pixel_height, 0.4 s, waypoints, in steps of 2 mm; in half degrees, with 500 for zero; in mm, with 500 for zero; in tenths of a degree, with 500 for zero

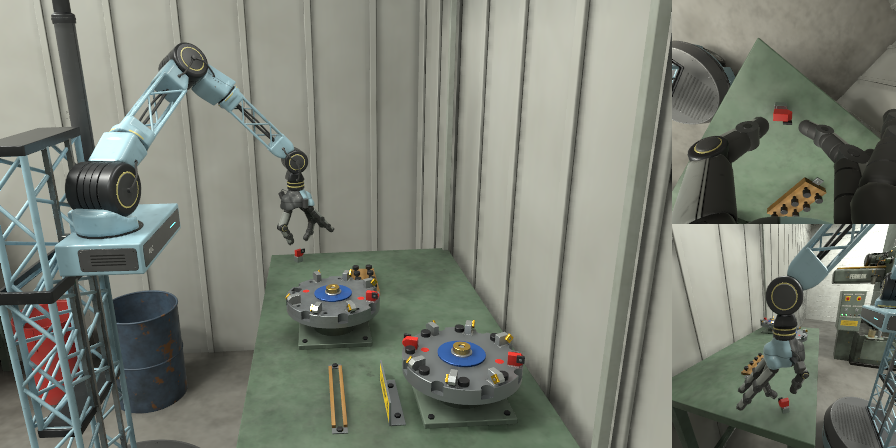R -152 653 1890, 0 100 0, 80 0 59, 40, tips 0 -33 176, 30 124 157, 0 31 178, -30 122 159. Base. Camera 1595, -1 31 95, 100 3 0

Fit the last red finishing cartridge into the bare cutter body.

R298245454501500500500t500500500i500500500m500500500r500503497
